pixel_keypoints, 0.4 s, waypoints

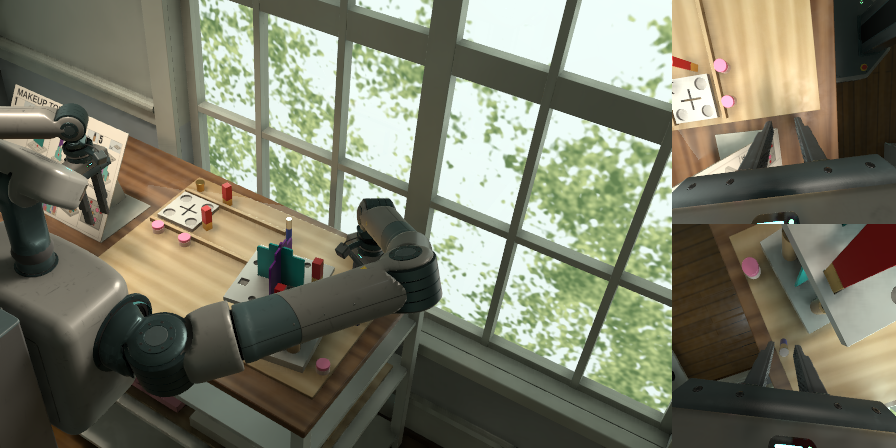R 55 184 1801, -12 79 60, -50 -58 65, 36. L -595 -25 1914, 4 80 60, -50 53 -68, 40. Base. Camera 1372, 5 -77 -64

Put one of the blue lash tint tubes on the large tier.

R530559501 L250423500 B500500500
